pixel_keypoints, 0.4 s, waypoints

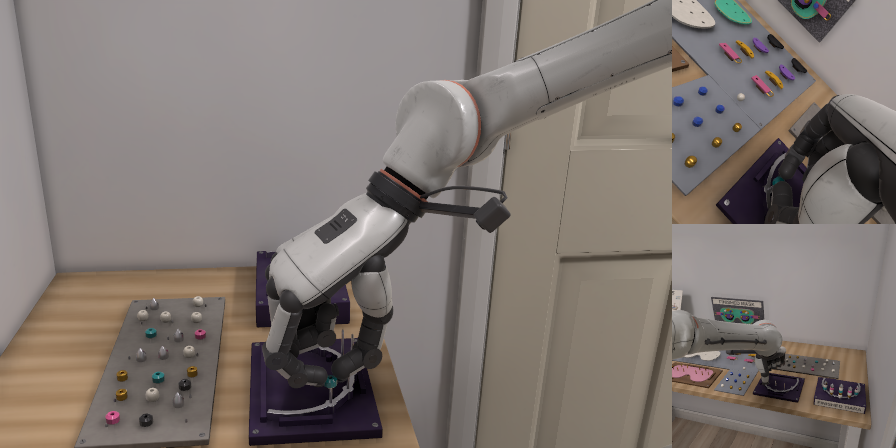R -10 163 693, -1 93 36, -93 12 -34, 0, tips 24 51 155, 26 78 157, 9 62 95, -14 59 84, -31 58 76. Base. Camera 440, 1 -93 -36

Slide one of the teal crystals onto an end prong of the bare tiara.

R491591505501742506479748504t501503498i501497499m500500499r500500499l501500500 B500500500
